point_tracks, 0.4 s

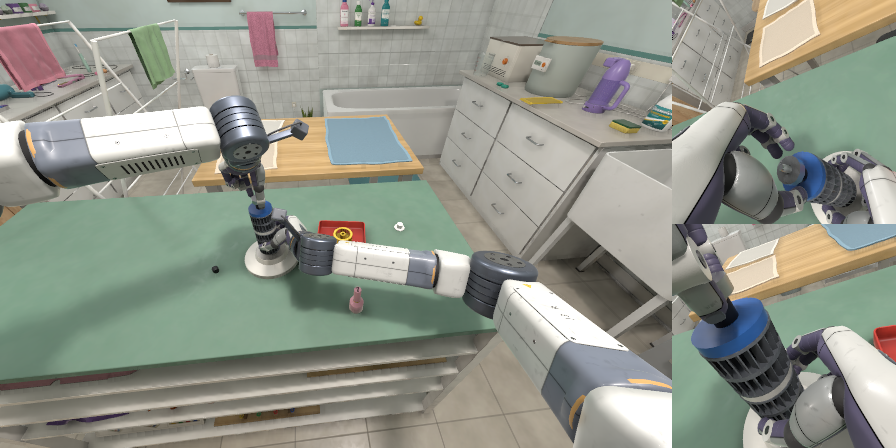R -174 34 671, -80 28 53, 24 -65 72, 49, tips 16 13 124, 25 77 125, 6 77 125, -10 43 56, -22 42 51. L -179 -62 583, 0 73 68, 49 59 -64, 39, tips 15 -20 124, 24 -74 125, 6 -74 125, -10 -40 66, -21 -39 59. Base. Camera 1387, 0 -74 -68
0: (302.1, 223.1, 0.608)
1: (262.8, 245.6, 0.647)
2: (274.0, 227.4, 0.696)
3: (0.016, 0.013, 0.124)
4: (0.025, 0.077, 0.125)
5: (0.006, 0.077, 0.125)
6: (-0.010, 0.043, 0.056)
7: (-0.022, 0.042, 0.051)
10: (243.3, 146.2, 0.502)
11: (260.1, 202.7, 0.564)
12: (252.6, 189.1, 0.602)
13: (0.015, -0.020, 0.124)
14: (0.024, -0.074, 0.125)
15: (0.006, -0.074, 0.125)
16: (-0.010, -0.040, 0.066)
17: (-0.021, -0.039, 0.059)
base: (0.000, 0.000, 0.000)

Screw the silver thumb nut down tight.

0: (302.1, 223.7, 0.609)
1: (264.3, 244.1, 0.654)
2: (273.2, 229.9, 0.693)
3: (0.014, 0.036, 0.120)
4: (0.024, 0.067, 0.124)
5: (0.006, 0.066, 0.122)
6: (-0.011, 0.043, 0.056)
7: (-0.021, 0.041, 0.051)
10: (243.6, 146.6, 0.502)
11: (259.9, 202.3, 0.567)
12: (252.8, 190.2, 0.601)
13: (0.015, -0.025, 0.124)
14: (0.024, -0.069, 0.125)
15: (0.006, -0.069, 0.125)
